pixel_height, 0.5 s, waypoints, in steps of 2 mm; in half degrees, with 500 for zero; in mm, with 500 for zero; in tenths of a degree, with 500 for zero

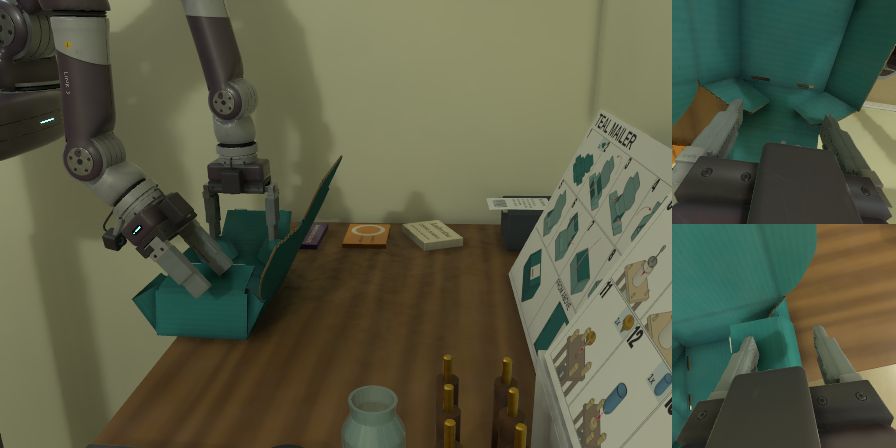R -187 332 800, 66 74 -14, -22 1 -98, 67. L -171 343 1017, -1 100 0, -98 -1 18, 94. Base. Camera 1225, -1 31 95, 100 4 0

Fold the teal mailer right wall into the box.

R204261461500494501457 L242236436500500502494 B500500500
